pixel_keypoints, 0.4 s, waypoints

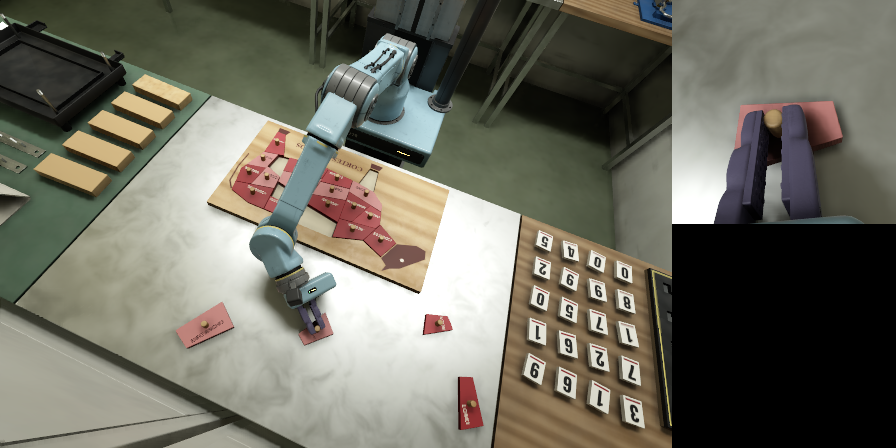R -46 209 649, 41 91 0, -86 39 -31, 10. Base. Camera 697, 10 -48 -87

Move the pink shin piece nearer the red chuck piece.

R452571500485643503468658498 B500500500
